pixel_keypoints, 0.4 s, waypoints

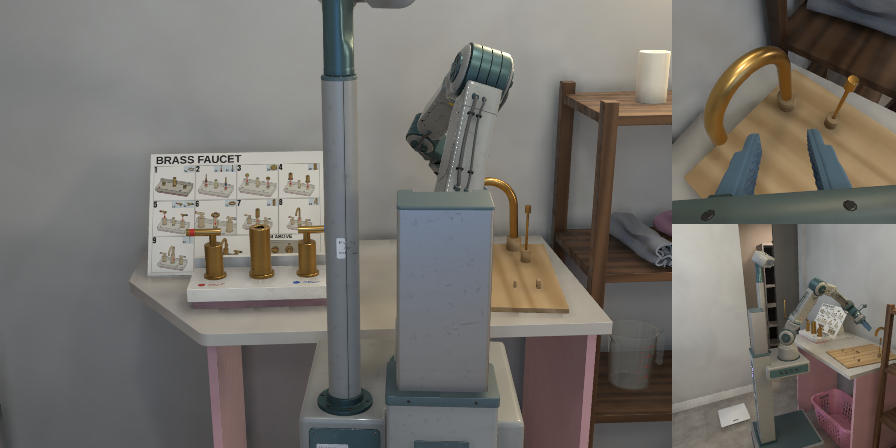R 327 -80 1998, 59 54 60, 61 19 -77, 40. Base. Camera 706, -2 -96 -29

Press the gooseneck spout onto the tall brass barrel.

R643451530657480533677485536 B500500500
